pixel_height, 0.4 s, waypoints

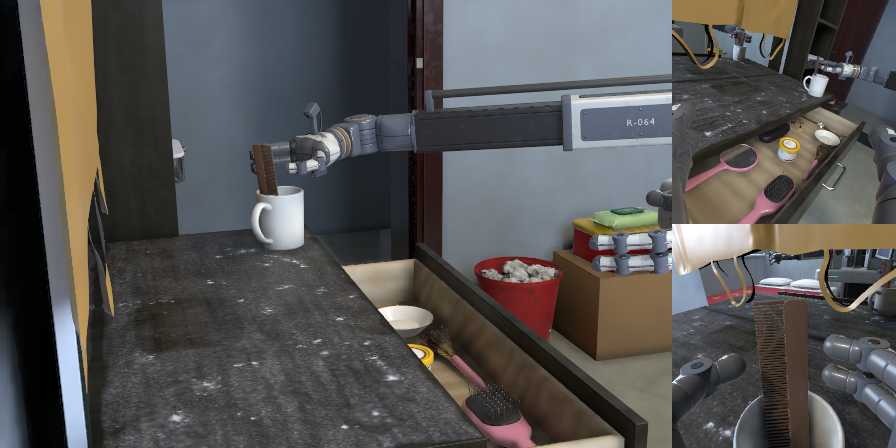R -115 284 1464, -64 8 -77, -77 -1 64, 54, tips 0 -36 134, 12 35 135, -12 35 135. L 305 247 906, -78 7 63, 61 -18 77, 126, tips 0 75 145, 12 -74 147, -12 -74 147. Camera 552, -1 25 97, 100 3 0

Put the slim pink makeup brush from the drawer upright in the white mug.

R297162271532487522501t500499500i500500500m500500500 L634224305
